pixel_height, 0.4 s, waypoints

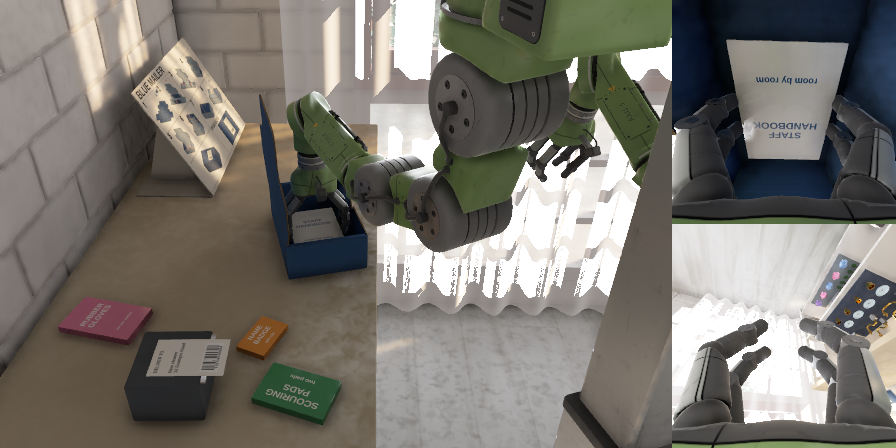R 440 614 1136, -9 95 30, -96 0 -29, 34, tips 18 -25 146, 18 25 146, -18 25 147, -18 -24 147. L -56 720 1088, 0 100 -1, -98 0 -21, 100, tips 19 59 148, 18 -56 147, -18 -56 147, -18 59 146. Base. Camera 754, -1 55 84, 100 2 0

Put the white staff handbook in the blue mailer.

R550168140501500500501t500500500i500500500m500500499r500500499 L315232017502500501485t500489501i500520501m500521501r500475501 B500500500
